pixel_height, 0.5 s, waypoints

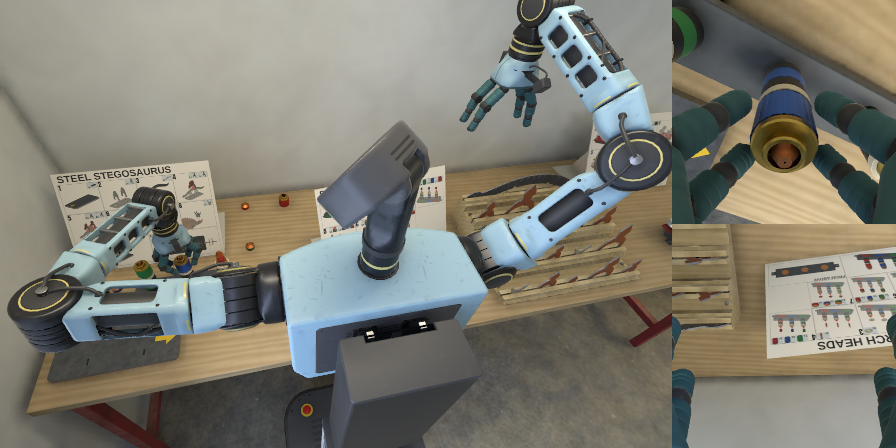R 369 390 686, 0 100 0, -98 0 -21, 112, tips 19 -66 131, 19 66 131, -19 66 131, -19 -66 131. L -381 786 565, 0 100 -1, 77 0 64, 34, tips 18 25 131, 19 -26 131, -19 -26 131, -19 25 131. Base. Camera 922, 3 74 68, 100 -5 0

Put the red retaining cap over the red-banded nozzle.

R495118532500500500500 L172243214500500500499t501501500i500500500m500500500r500500500 B500500500
